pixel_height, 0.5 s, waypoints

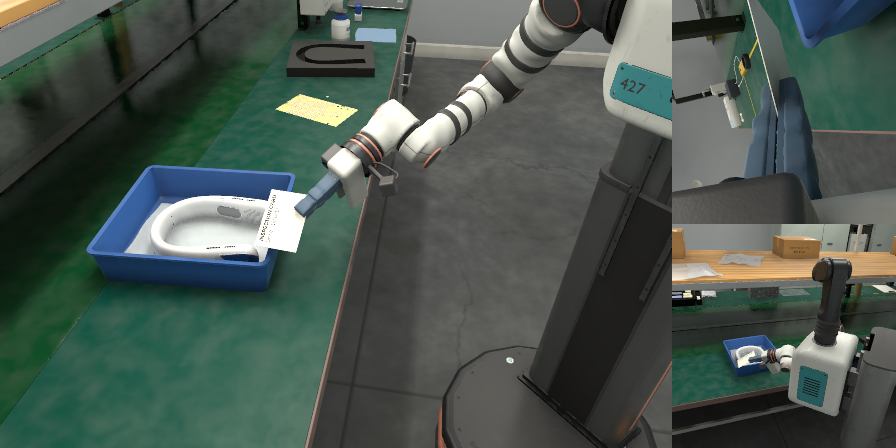R -51 497 681, -70 43 -56, 14 86 49, 0. Camera 640, 0 61 79, 100 0 0

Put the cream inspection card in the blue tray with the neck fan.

R242199145543482492500
